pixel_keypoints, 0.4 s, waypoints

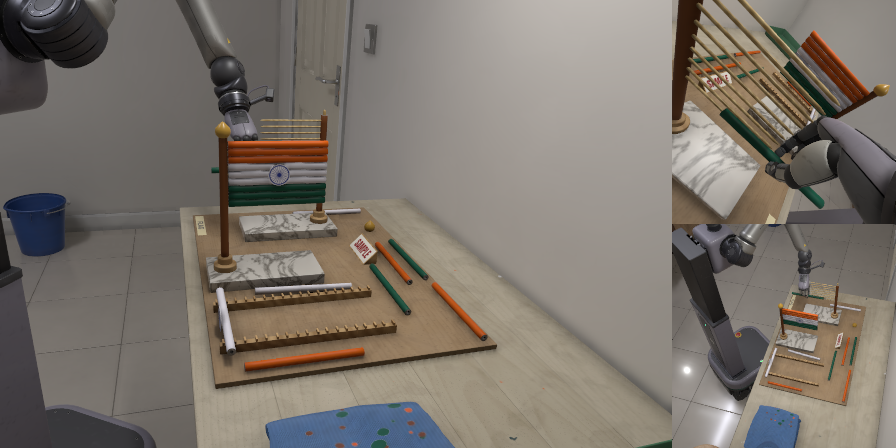R -172 -118 1065, 7 91 41, 31 37 -88, 2, tips 13 29 104, 13 51 105, 5 37 60, -9 34 54. Base. Camera 1257, 6 -92 -37

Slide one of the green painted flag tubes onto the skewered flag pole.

R408326500415410502417416497t500496500i500504500m500500500r500500500 B500500500
